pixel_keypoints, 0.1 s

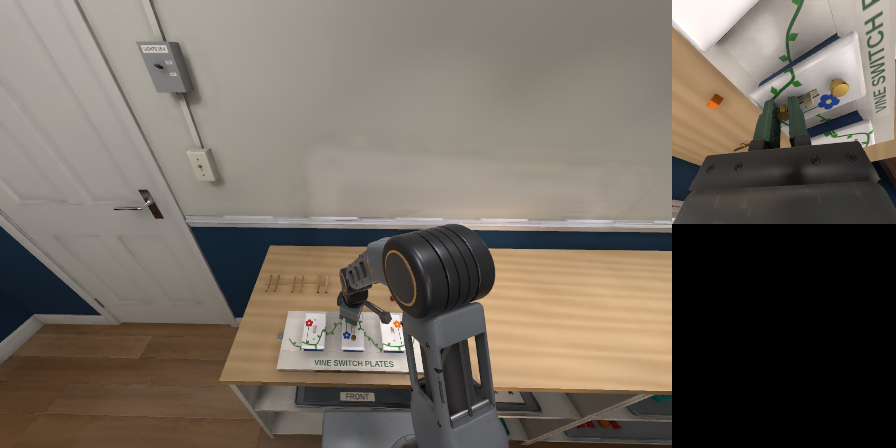R 52 295 706, 0 80 60, -40 55 -73, 14. Base. Camera 731, 0 -80 -60

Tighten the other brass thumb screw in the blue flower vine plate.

R517603501518629506513647496 B500500500
